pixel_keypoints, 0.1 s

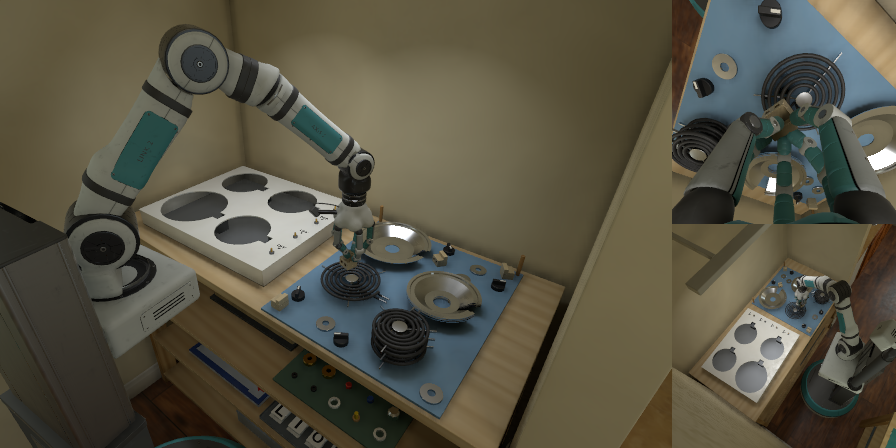R 42 73 1063, -1 86 51, 83 -27 48, 8, tips 0 -14 147, 24 -7 146, 7 9 146, -6 10 146, -23 -7 146. Base. Camera 761, 2 -86 -51

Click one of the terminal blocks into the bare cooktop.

R498471531494529532500527526t500516491i480504489m491483487r510483487l521504489 B500500500
